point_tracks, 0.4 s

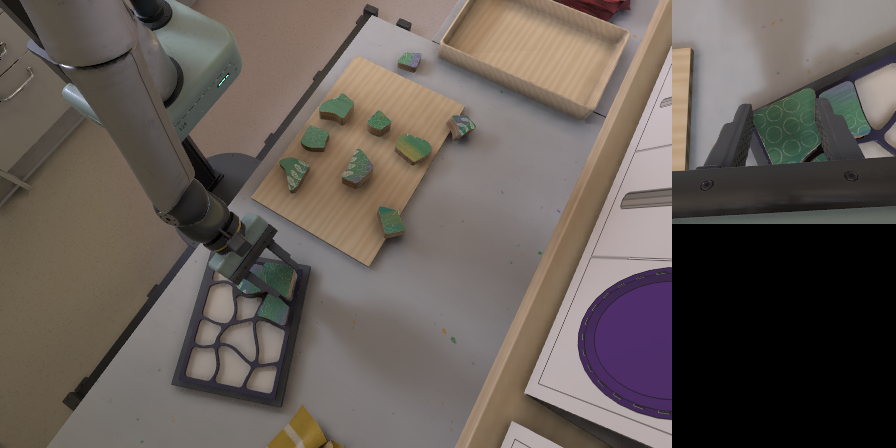R -97 96 693, 60 59 54, -54 80 -26, 49. Camera 758, -3 -33 -94
0: (231.5, 238.6, 0.628)
1: (292.1, 260.3, 0.702)
2: (269.9, 292.3, 0.684)

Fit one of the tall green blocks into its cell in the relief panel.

0: (234.3, 241.9, 0.647)
1: (291.5, 265.6, 0.718)
2: (273.9, 291.2, 0.703)
